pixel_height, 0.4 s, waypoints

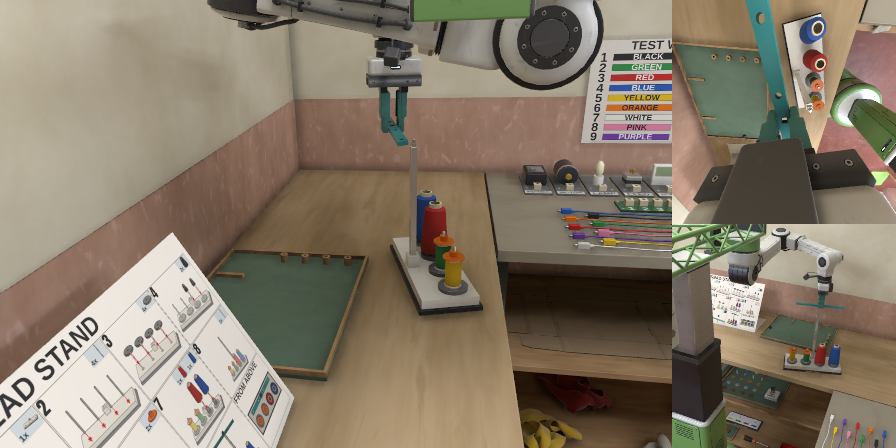R 96 226 1035, -2 100 0, 100 2 5, 18. Base. Camera 548, -2 38 93, 100 4 0

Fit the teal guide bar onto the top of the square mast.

R417121322500497498482 B500500500
